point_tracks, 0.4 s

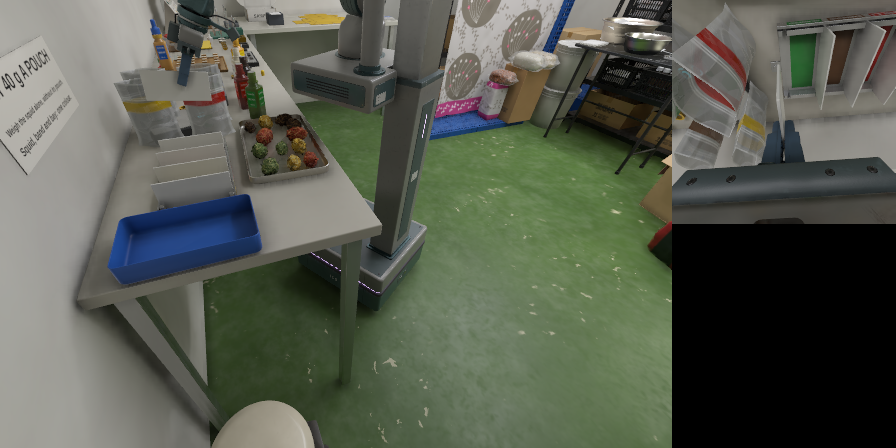R -378 -356 754, -42 77 48, 34 62 -70, 2. Base. Camera 1236, 0 -75 -66
0: (191.3, 26.2, 0.696)
1: (181.7, 77.3, 0.761)
2: (181.5, 79.9, 0.746)
base: (0.000, 0.000, 0.000)

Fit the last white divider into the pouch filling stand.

0: (201.9, 66.2, 0.745)
1: (191.9, 111.3, 0.809)
2: (192.0, 114.0, 0.794)
